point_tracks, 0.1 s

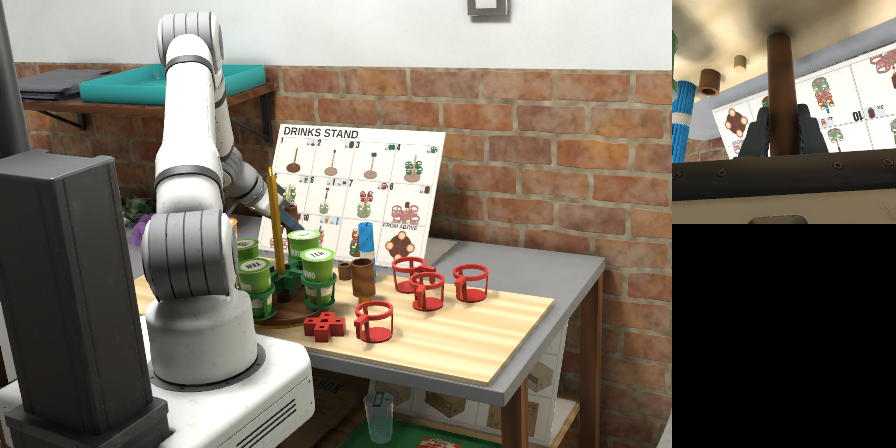R -89 7 1881, 61 55 57, -55 -23 81, 26. Camera 714, -8 -94 -32
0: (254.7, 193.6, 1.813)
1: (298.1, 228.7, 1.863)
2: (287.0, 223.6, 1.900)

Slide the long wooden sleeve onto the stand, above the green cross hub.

0: (253.6, 183.4, 1.805)
1: (296.6, 218.8, 1.857)
2: (286.6, 214.3, 1.890)
